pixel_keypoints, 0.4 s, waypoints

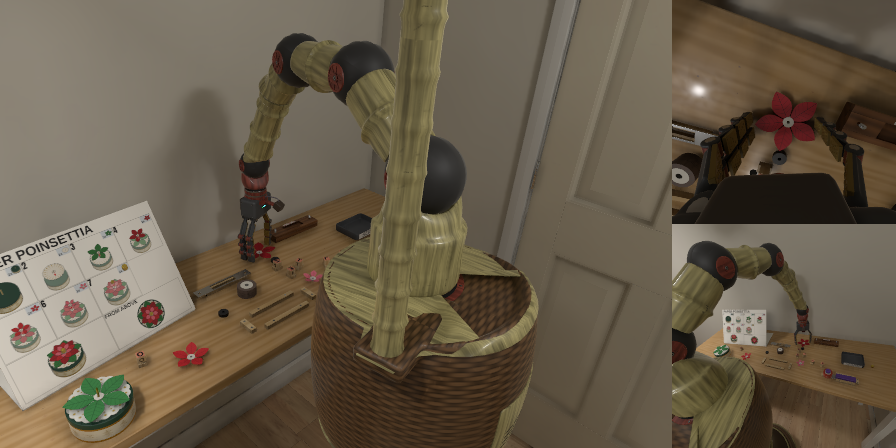R -240 75 1508, -4 89 46, 42 -41 81, 97. Camera 1612, 4 -88 -47

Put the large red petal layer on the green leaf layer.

R420485501411550502432525501
